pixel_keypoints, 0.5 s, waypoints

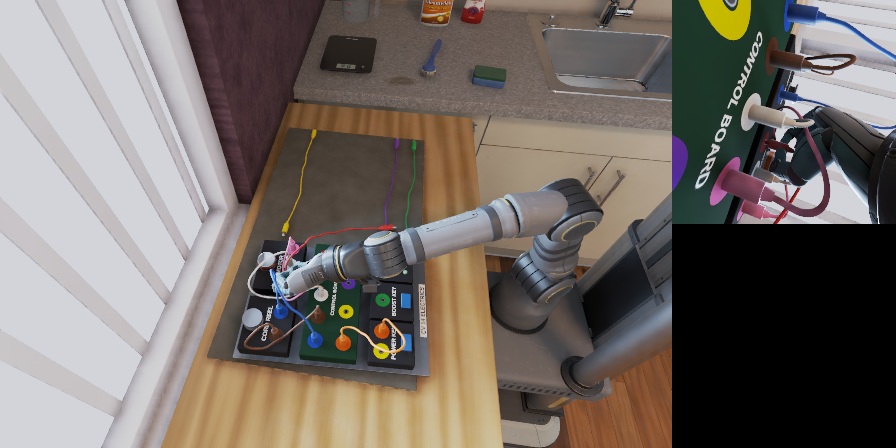R -101 95 759, -58 -9 81, -74 48 -47, 1, tips 14 28 90, 15 47 91, 5 38 53. Base. Camera 1623, -1 -61 -79

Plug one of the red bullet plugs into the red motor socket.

R480590491449567491443572494t502506498i501494497m500500500
